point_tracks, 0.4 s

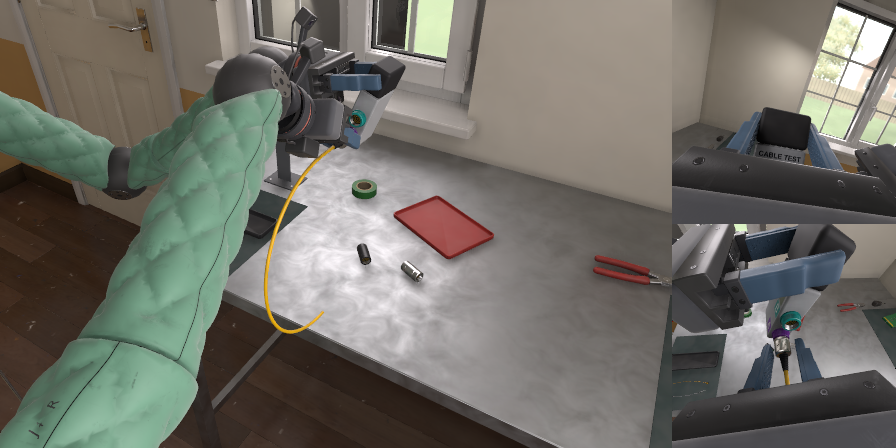R 8 -124 787, 50 12 86, 86 10 -51, 31. L 68 -215 772, 86 15 -48, -49 46 -74, 60. Camera 1578, 0 -80 -60
0: (294.6, 115.4, 0.683)
1: (325.8, 139.0, 0.799)
2: (355.3, 139.5, 0.774)
10: (312.2, 74.1, 0.830)
11: (369.7, 82.3, 0.742)
12: (393.1, 68.3, 0.801)

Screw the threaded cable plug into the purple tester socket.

0: (274.3, 121.9, 0.706)
1: (334.7, 142.3, 0.795)
2: (343.8, 136.1, 0.782)
10: (312.3, 73.8, 0.830)
11: (371.4, 81.0, 0.746)
12: (391.9, 68.9, 0.798)
